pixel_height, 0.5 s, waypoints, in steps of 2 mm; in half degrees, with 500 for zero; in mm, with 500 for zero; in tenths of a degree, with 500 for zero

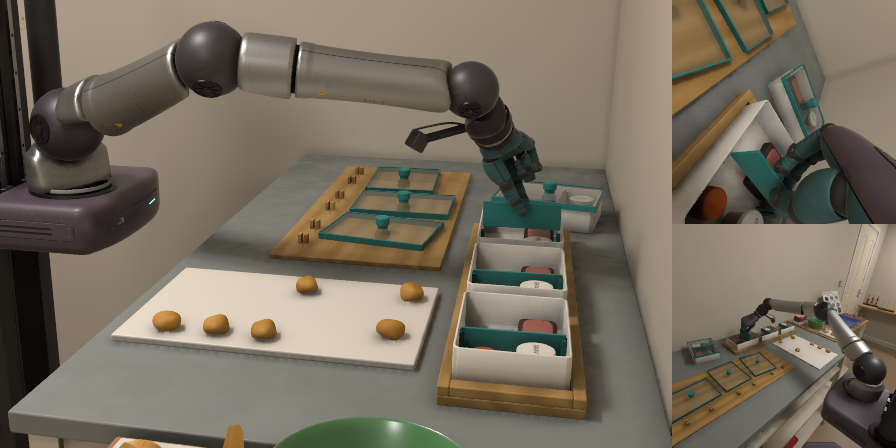R 279 379 1318, 44 90 -8, 18 0 98, 0, tips 15 41 124, 23 55 125, 7 54 125, -10 43 56, -22 42 51. Base. Camera 1322, 0 30 96, 100 0 0

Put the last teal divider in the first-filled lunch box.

R519212466t501513495i499494498m499491495r500500500l501499500 B500500500
